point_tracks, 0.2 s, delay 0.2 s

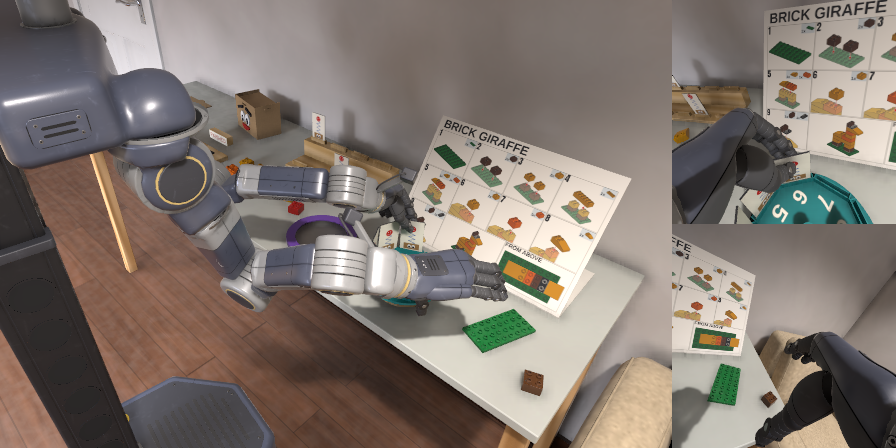R 185 108 735, 40 56 72, 89 -43 -16, 96, tips 15 -12 123, 21 106 124, 4 106 125, -13 107 122, -28 104 102. L 157 0 1021, 51 70 51, -19 66 -72, 0, tips 14 -38 124, 24 -52 125, 6 -54 125, -10 -43 56, -22 -41 51. Camera 710, 1 -82 -58
0: (435.9, 253.0, 0.648)
1: (420.7, 308.3, 0.744)
2: (491.0, 277.7, 0.726)
3: (0.015, -0.012, 0.123)
4: (0.021, 0.106, 0.124)
5: (0.004, 0.106, 0.125)
6: (-0.013, 0.107, 0.122)
7: (-0.028, 0.104, 0.102)
10: (383.0, 181.3, 0.961)
11: (408.3, 226.1, 1.014)
12: (409.0, 219.8, 1.029)
13: (0.014, -0.038, 0.124)
14: (0.024, -0.052, 0.125)
15: (0.006, -0.054, 0.125)
16: (-0.010, -0.043, 0.056)
17: (-0.022, -0.041, 0.051)

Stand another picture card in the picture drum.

0: (435.9, 253.0, 0.648)
1: (420.7, 308.3, 0.745)
2: (491.0, 277.7, 0.726)
10: (381.6, 156.2, 0.941)
11: (407.1, 206.2, 0.988)
12: (408.6, 194.4, 1.016)
13: (0.015, -0.029, 0.124)
14: (0.024, -0.064, 0.125)
15: (0.006, -0.064, 0.125)
16: (-0.010, -0.042, 0.059)
17: (-0.022, -0.041, 0.054)
